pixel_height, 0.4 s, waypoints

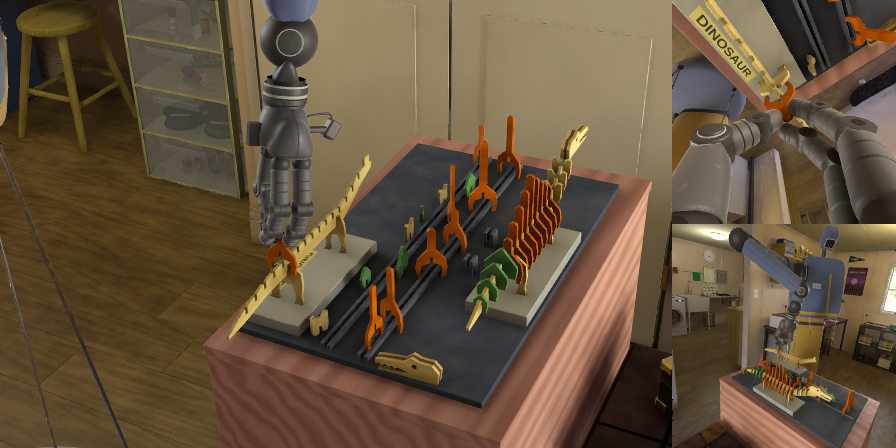R -122 775 1228, -13 96 -26, 42 -19 -89, 0, tips 0 -12 175, 15 13 178, -15 4 175. Base. Camera 927, -3 53 85, 100 5 0

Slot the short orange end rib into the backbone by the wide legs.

R275232147496501499501t500505498i500491496m500500499 B500500500
